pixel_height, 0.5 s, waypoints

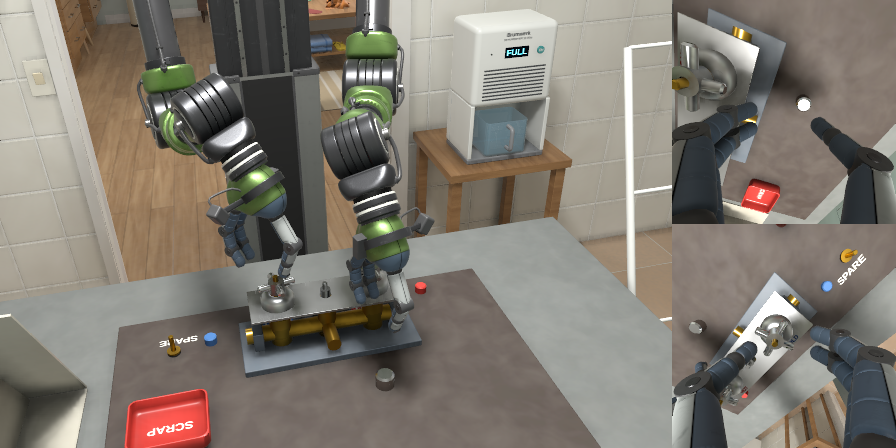R -128 516 762, -2 100 1, -85 -2 53, 55, tips 0 -37 145, 12 35 146, -12 35 147. L 41 562 705, -2 100 4, 48 5 -88, 56, tips 0 37 146, 12 -36 146, -12 -36 146. Base. Camera 693, -2 51 86, 100 4 0

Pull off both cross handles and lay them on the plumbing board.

R270259177500499500501t500500500i500500500m500501500 L368245182498451498499t500500500i500499500m500500500 B500500500
